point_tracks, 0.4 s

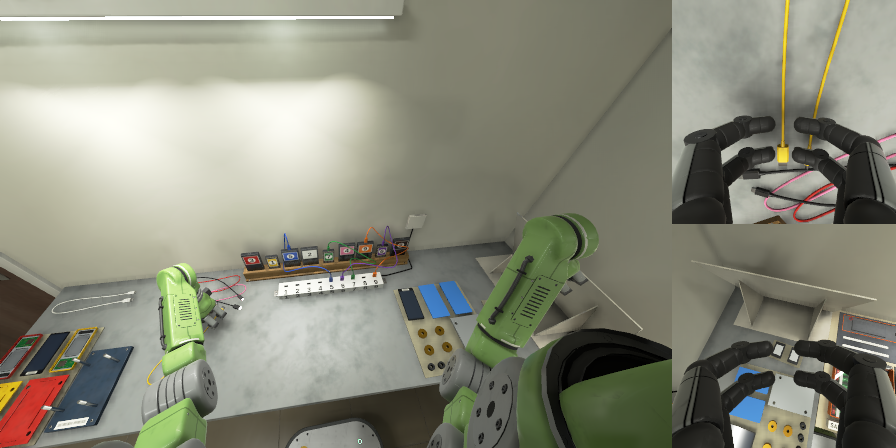R 532 118 569, 59 38 72, 40 63 -66, 20, tips 19 -18 131, 18 18 131, -18 18 130, -18 -18 131. L -442 338 797, 0 72 69, -92 -27 28, 18, tips 18 17 131, 18 -17 131, -18 -17 130, -18 17 130. Base. Camera 811, 0 -72 -69
0: (548.6, 256.9, 0.484)
1: (536.3, 263.6, 0.583)
2: (552.4, 275.7, 0.556)
3: (0.019, -0.018, 0.131)
4: (0.018, 0.018, 0.131)
5: (-0.018, 0.018, 0.130)
6: (-0.018, -0.018, 0.131)
10: (196.3, 301.7, 0.714)
11: (206.7, 315.9, 0.802)
12: (214.8, 320.0, 0.791)
13: (0.018, 0.017, 0.131)
14: (0.018, -0.017, 0.131)
15: (-0.018, -0.017, 0.130)
16: (-0.018, 0.017, 0.130)
base: (0.000, 0.000, 0.000)

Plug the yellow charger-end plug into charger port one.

0: (549.0, 257.1, 0.483)
1: (536.6, 263.8, 0.582)
2: (552.7, 275.9, 0.556)
4: (0.018, 0.019, 0.130)
5: (-0.018, 0.017, 0.130)
6: (-0.018, -0.017, 0.130)
10: (198.5, 304.7, 0.726)
11: (208.5, 318.2, 0.814)
12: (216.6, 322.3, 0.803)
16: (-0.018, 0.017, 0.131)
